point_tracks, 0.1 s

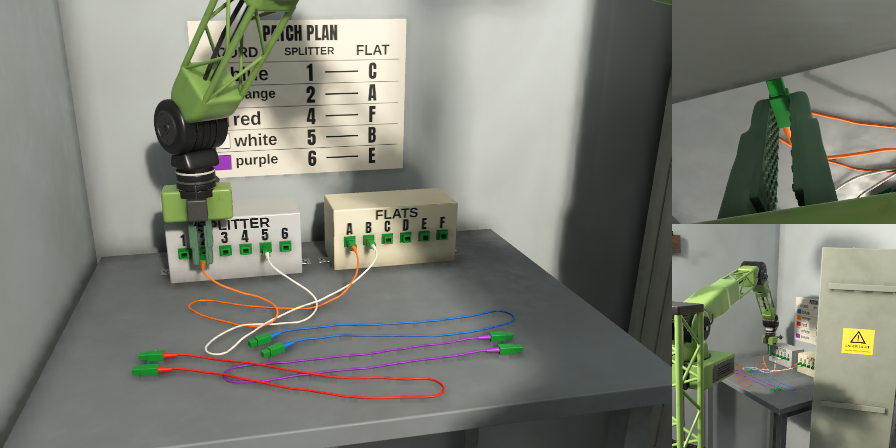R -228 71 1025, 1 95 32, 98 -7 16, 11. Base. Camera 444, -1 -95 -32
0: (196.8, 196.9, 0.987)
1: (193.6, 264.7, 1.023)
2: (211.8, 263.3, 1.028)
base: (0.000, 0.000, 0.000)

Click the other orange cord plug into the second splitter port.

0: (198.2, 195.6, 0.994)
1: (198.2, 262.8, 1.031)
2: (210.0, 261.8, 1.034)
